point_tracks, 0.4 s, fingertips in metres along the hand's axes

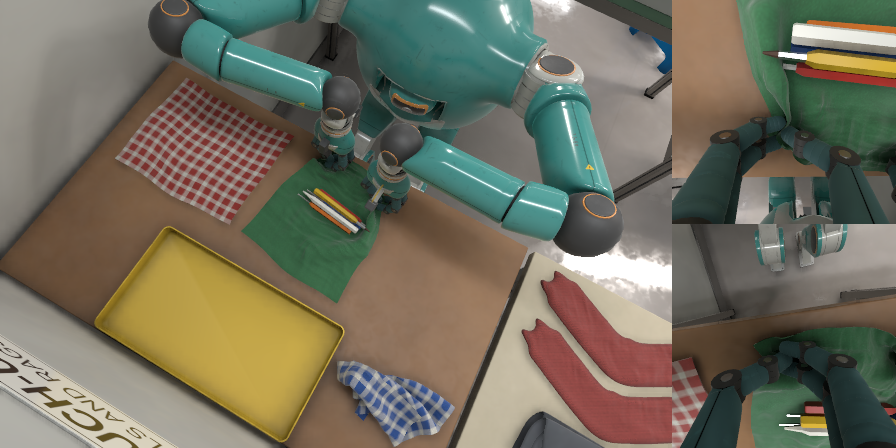R -12 -144 954, -8 31 95, 82 56 -12, 0, tips 0 0 139, 12 3 142, -12 1 141. L 98 -51 928, -5 35 94, -82 -55 16, 0, tips 0 5 141, 12 -6 144, -12 -7 143. Base. Camera 1669, 7 -32 -95
0: (333.8, 131.4, 0.840)
1: (326.1, 156.6, 0.955)
2: (333.4, 161.4, 0.953)
3 thumb: (0.000, 0.000, 0.139)
4 index: (0.012, 0.003, 0.142)
5 middle: (-0.012, 0.001, 0.141)
10: (388.7, 175.0, 0.815)
11: (375.8, 197.2, 0.929)
12: (383.4, 202.1, 0.926)
13 thumb: (0.000, 0.005, 0.141)
14 index: (0.012, -0.006, 0.144)
15 middle: (-0.012, -0.007, 0.143)
base: (0.000, 0.000, 0.000)

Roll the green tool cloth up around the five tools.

0: (334.7, 133.0, 0.843)
1: (326.9, 158.0, 0.958)
2: (334.2, 162.8, 0.955)
3 thumb: (0.000, 0.017, 0.129)
4 index: (0.012, -0.011, 0.135)
5 middle: (-0.012, -0.012, 0.135)
10: (387.9, 175.0, 0.818)
11: (375.0, 197.1, 0.932)
12: (382.6, 202.0, 0.929)
13 thumb: (0.000, -0.015, 0.129)
14 index: (0.012, 0.012, 0.135)
15 middle: (-0.012, 0.011, 0.135)
